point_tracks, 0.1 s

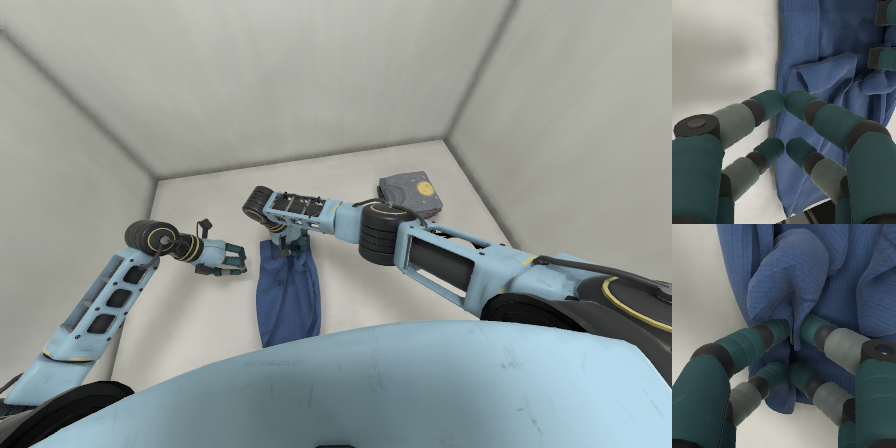R -116 73 706, 27 54 80, -94 32 11, 0, tips 18 -2 132, 19 14 131, -19 10 130, -19 -6 131. L -265 111 615, 40 38 83, 90 -36 -26, 0, tips 19 7 131, 19 -8 131, -19 -7 131, -19 9 131. Base. Camera 1480, 0 -50 -87
0: (280.4, 226.1, 0.611)
1: (301.1, 245.2, 0.705)
2: (295.2, 247.2, 0.707)
3: (0.018, -0.002, 0.132)
4: (0.019, 0.014, 0.131)
5: (-0.019, 0.010, 0.130)
6: (-0.019, -0.006, 0.131)
10: (199.1, 251.1, 0.515)
11: (241.4, 262.1, 0.613)
12: (235.7, 264.4, 0.618)
13: (0.019, 0.007, 0.131)
14: (0.019, -0.008, 0.131)
15: (-0.019, -0.007, 0.131)
16: (-0.019, 0.009, 0.131)
base: (0.000, 0.000, 0.000)

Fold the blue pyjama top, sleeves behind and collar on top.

0: (280.0, 226.6, 0.612)
1: (300.7, 245.4, 0.707)
2: (294.8, 247.3, 0.709)
3: (0.018, 0.028, 0.109)
4: (0.019, -0.031, 0.095)
5: (-0.019, 0.002, 0.127)
6: (-0.019, 0.005, 0.125)
10: (199.2, 251.0, 0.515)
11: (241.5, 262.1, 0.613)
12: (235.8, 264.4, 0.618)
13: (0.019, -0.008, 0.121)
14: (0.019, 0.017, 0.115)
15: (-0.019, 0.017, 0.115)
16: (-0.019, -0.014, 0.115)
